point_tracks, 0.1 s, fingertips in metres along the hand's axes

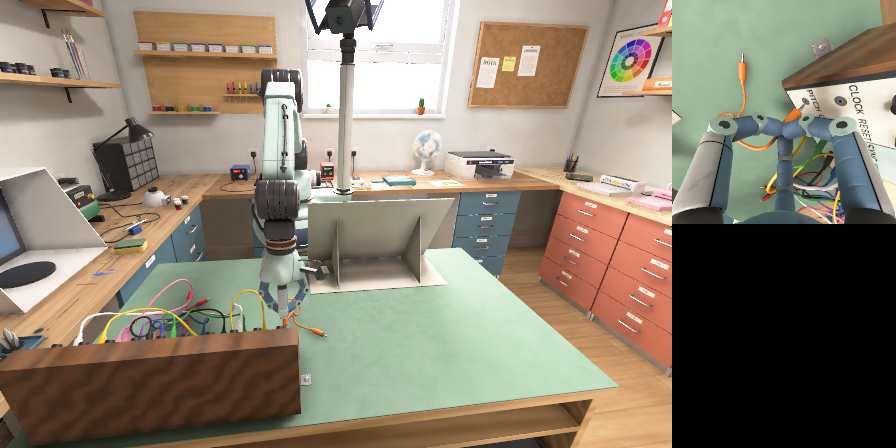R -110 191 651, -1 94 34, -79 20 -58, 1, tips 0 -9 133, 6 3 130, -8 6 134. Base. Camera 1339, 1 -93 -38
0: (281.0, 261.5, 0.610)
1: (288.3, 309.7, 0.657)
2: (279.5, 313.4, 0.644)
3 thumb: (0.000, -0.009, 0.133)
4 index: (0.006, 0.003, 0.130)
5 middle: (-0.008, 0.006, 0.134)
base: (0.000, 0.000, 0.000)

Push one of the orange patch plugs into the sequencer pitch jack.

0: (281.2, 264.4, 0.609)
1: (288.2, 312.5, 0.656)
2: (279.9, 316.0, 0.644)
3 thumb: (0.000, -0.004, 0.130)
4 index: (0.005, 0.002, 0.129)
5 middle: (-0.003, 0.001, 0.129)
